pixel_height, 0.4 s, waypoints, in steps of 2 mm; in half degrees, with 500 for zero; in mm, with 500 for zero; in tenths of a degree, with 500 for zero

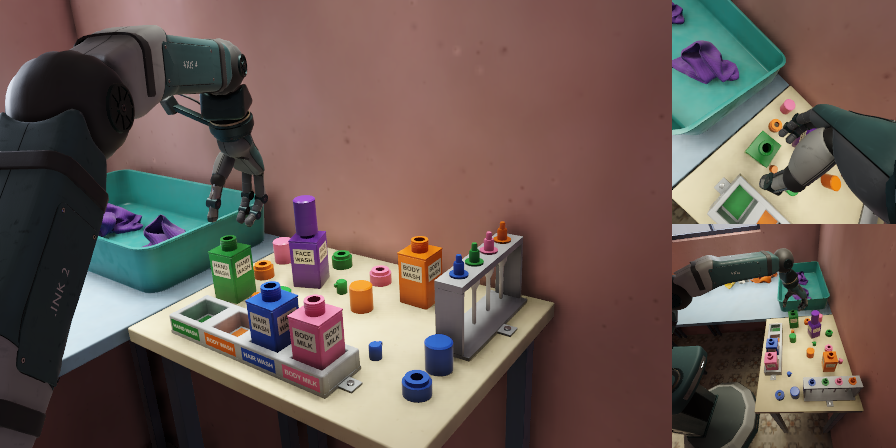R -190 324 926, -29 92 -27, 47 38 80, 63, tips 15 8 124, 24 86 126, 6 86 126. Base. Camera 1269, -3 35 93, 100 7 0

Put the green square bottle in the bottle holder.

R226214470501499500501t500499500i500501500m500500500 B500500500
